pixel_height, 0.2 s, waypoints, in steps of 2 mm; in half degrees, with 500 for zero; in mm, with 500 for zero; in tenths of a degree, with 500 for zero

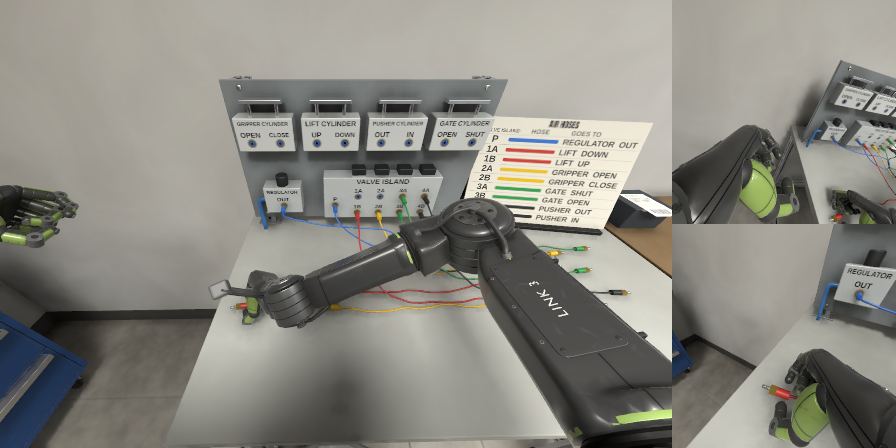R -202 491 290, -51 86 -9, -20 -1 98, 16, tips 17 25 106, 17 68 108, 6 44 74, -10 40 66, -22 39 60. L -434 254 295, 78 61 16, 19 1 -98, 15, tips 17 -25 106, 17 -68 108, 7 -43 74, -10 -40 66, -21 -39 60. Base. Camera 1341, 0 65 76, 100 0 0

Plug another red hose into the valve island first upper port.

R246307422500500500499t500500500i500500500m500500500r500500500l500500500 L069224544t500500500i500499500m500500499r500500500l500500500 B500500500
